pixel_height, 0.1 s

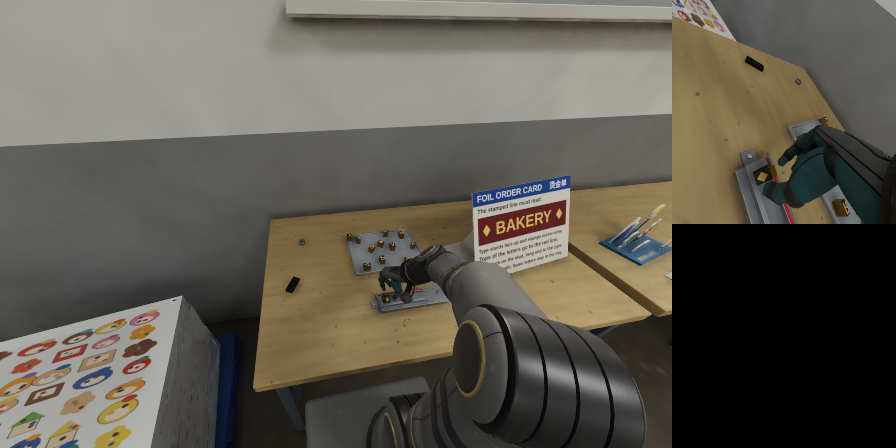R 153 562 380, 5 100 -8, -57 10 82, 15, tips 13 20 105, 13 58 105, 5 36 62. Base. Camera 625, 0 63 78, 100 0 0

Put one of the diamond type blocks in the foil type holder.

R388292063512470491499t500500500i500501500m500500500
